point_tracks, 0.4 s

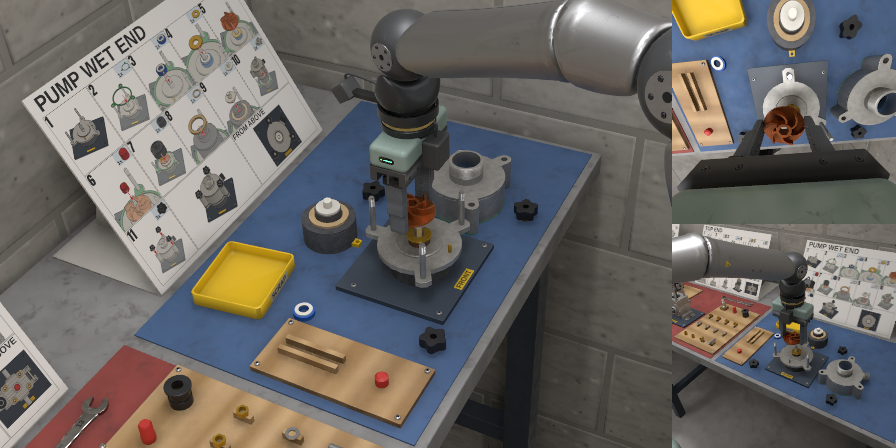R 93 -20 1195, 8 78 62, 50 -57 65, 57. Camera 1714, -8 -78 -62
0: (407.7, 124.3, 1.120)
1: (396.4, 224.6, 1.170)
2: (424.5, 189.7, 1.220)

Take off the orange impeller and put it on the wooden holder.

0: (367.0, 160.5, 1.069)
1: (359.3, 261.2, 1.122)
2: (386.2, 228.1, 1.166)
